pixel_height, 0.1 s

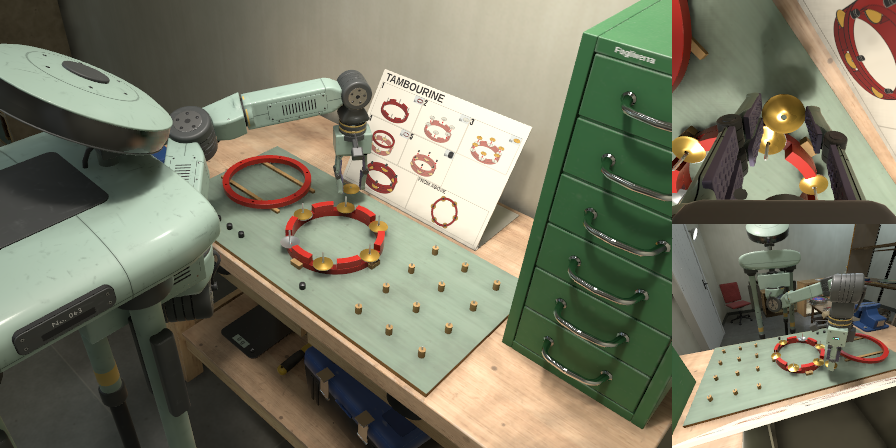R 48 857 1261, 0 100 0, 99 0 13, 42. Base. Camera 929, 1 62 79, 100 -1 0

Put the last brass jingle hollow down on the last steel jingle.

R343180091500498500497
